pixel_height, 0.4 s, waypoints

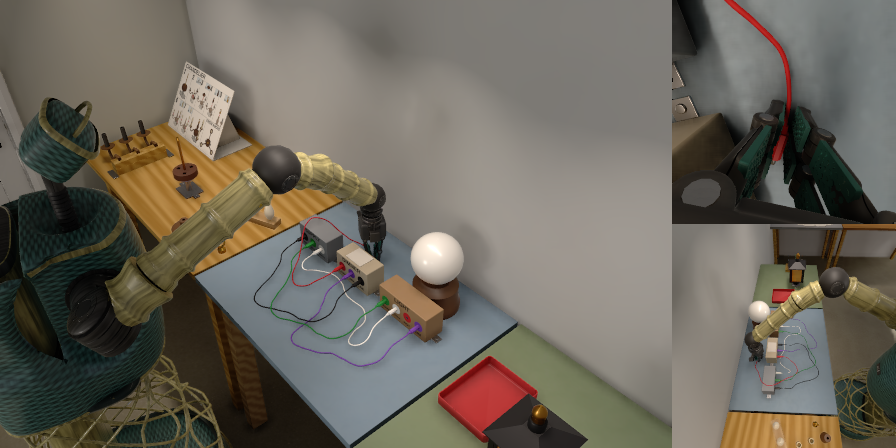R 47 1316 1548, 0 100 0, 99 0 14, 11. Camera 1335, -3 61 79, 100 6 0

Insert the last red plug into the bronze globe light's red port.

R381240114500483500489
